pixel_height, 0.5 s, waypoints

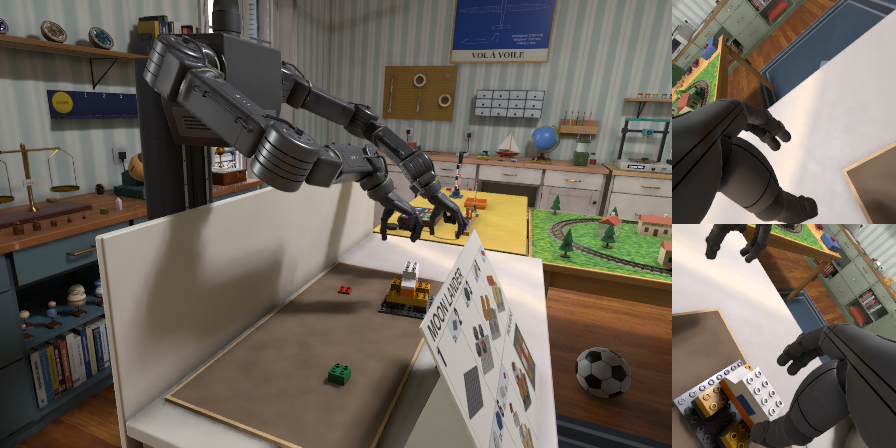R 163 298 973, 1 100 0, 100 -1 4, 56, tips 12 5 104, 20 73 105, 5 73 106, -9 34 55, -19 34 49. L 317 331 1128, 0 100 0, -96 0 28, 56, tips 13 -5 104, 20 -73 105, 5 -73 105, -9 -33 56, -18 -32 50. Base. Camera 481, 1 27 96, 100 -3 0

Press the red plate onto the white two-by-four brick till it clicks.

R381233183501454501501t500500500i500500500m500500500r500499501l501499501 L444232150500500500499t500500500i500500500m500500500r500500500l500500500 B500500500
